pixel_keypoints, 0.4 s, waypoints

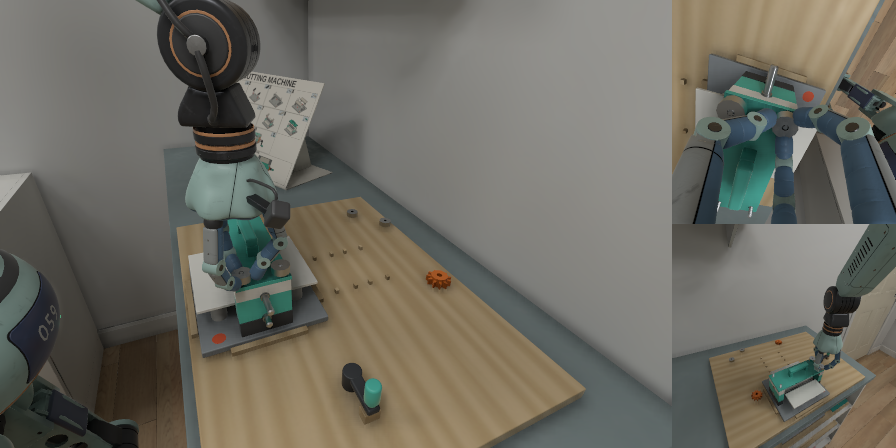R -117 58 436, -3 87 48, -98 8 -20, 18, tips 0 -16 146, 16 9 146, -14 8 146. Base. Camera 1237, 3 -87 -49

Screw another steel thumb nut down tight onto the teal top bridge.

R395434500422565503388572496t500498500i502501500m498502500 B500500500
